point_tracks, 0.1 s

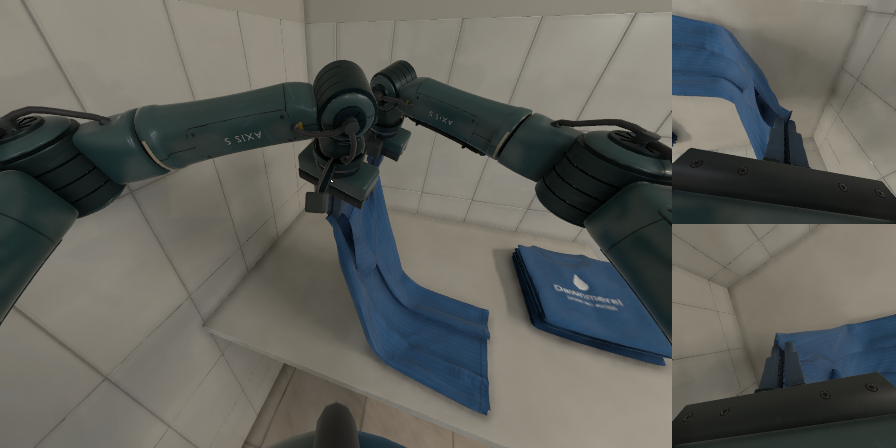R 92 -144 594, -2 42 91, 85 48 -20, 5. L -3 -27 439, -5 50 87, -85 -48 23, 3. Base. Head 0 36. Camera 1425, 0 -81 -59
0: (381.9, 126.6, 0.485)
1: (368.0, 162.4, 0.596)
2: (376.8, 166.7, 0.591)
10: (337.7, 160.8, 0.335)
11: (328.2, 205.3, 0.441)
12: (339.0, 211.3, 0.436)
base: (0.000, 0.000, 0.000)
head: (0.002, 0.629)

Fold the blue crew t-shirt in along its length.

0: (379.9, 124.7, 0.485)
1: (365.9, 160.4, 0.597)
2: (374.8, 164.8, 0.592)
10: (334.4, 158.4, 0.334)
11: (325.1, 202.7, 0.441)
12: (336.2, 209.0, 0.436)
head: (0.003, 0.629)
